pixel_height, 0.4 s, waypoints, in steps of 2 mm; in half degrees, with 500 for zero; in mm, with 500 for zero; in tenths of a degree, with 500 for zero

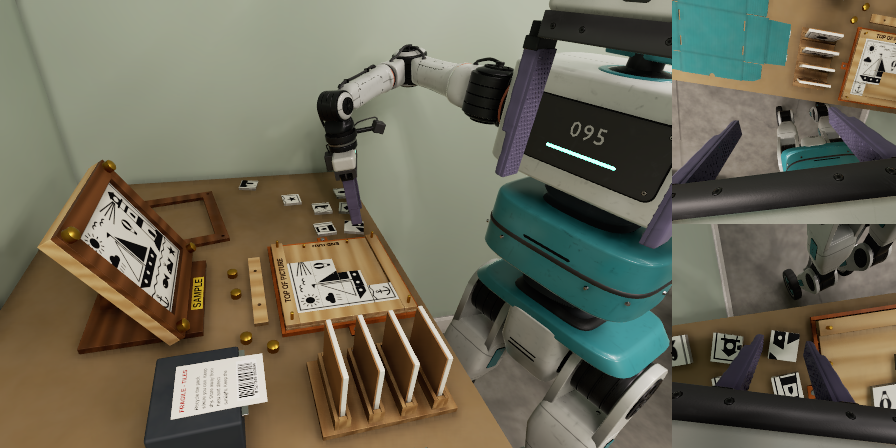R 72 482 825, 24 97 -1, -5 0 -100, 59. L 220 154 314, 0 100 0, -52 0 86, 128. Base. Camera 1391, 2 53 85, 100 -5 0

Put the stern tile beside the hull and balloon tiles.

R354222439500499500500 B500500500
